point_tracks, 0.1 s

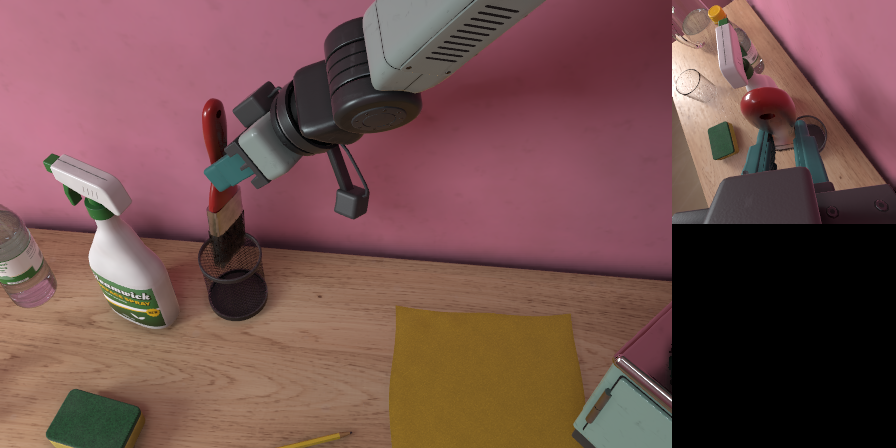R -112 -59 695, -63 26 73, 48 -61 64, 22. Camera 1583, 0 -63 -77
0: (295.6, 123.7, 0.608)
1: (216.1, 177.9, 0.682)
2: (239.3, 155.7, 0.709)

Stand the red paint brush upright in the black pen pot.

0: (283.1, 113.0, 0.617)
1: (213.9, 161.4, 0.700)
2: (223.8, 149.5, 0.712)
